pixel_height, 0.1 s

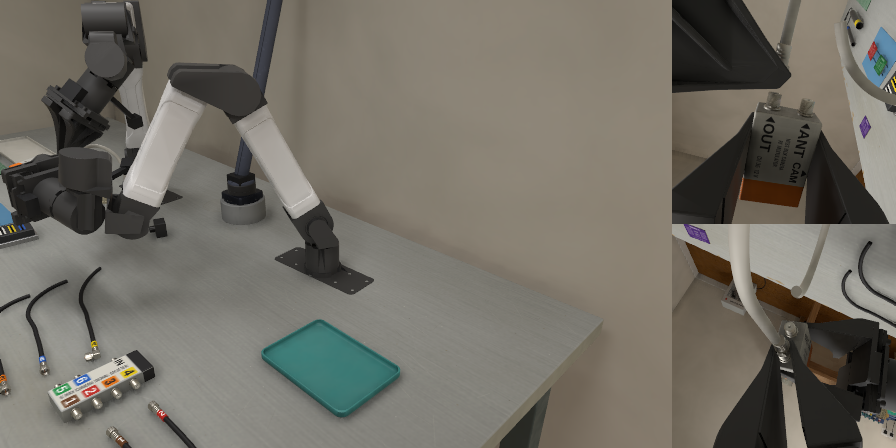R -478 280 903, -60 71 -37, 80 48 -36, 11. L -500 300 865, -81 -12 57, -9 99 8, 44. Camera 495, 0 42 91, 100 0 0

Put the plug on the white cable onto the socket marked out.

R064151216500500500490 L045169196500500500490
